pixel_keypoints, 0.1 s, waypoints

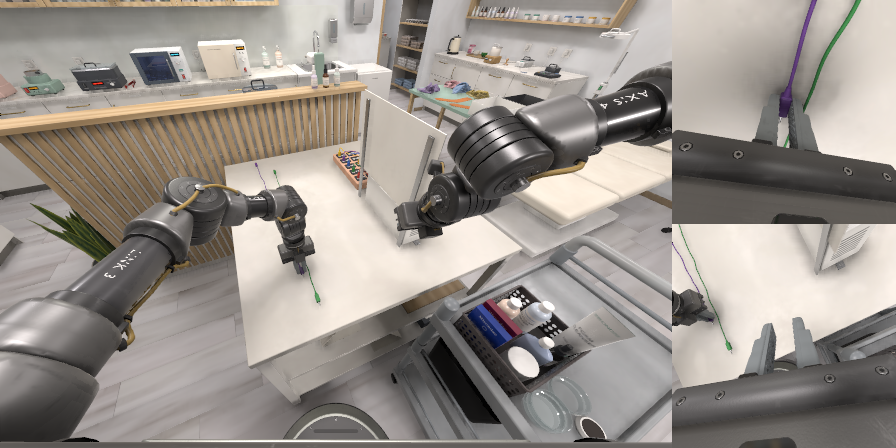R 171 3 533, -7 22 97, 99 -10 10, 21. L -124 159 793, 6 79 61, 91 -29 28, 12. Base. Head 0 45. Camera 690, 0 -71 -71

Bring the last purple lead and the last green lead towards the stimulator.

R595480500 L459528499467564498462567502 B500500500 E501500
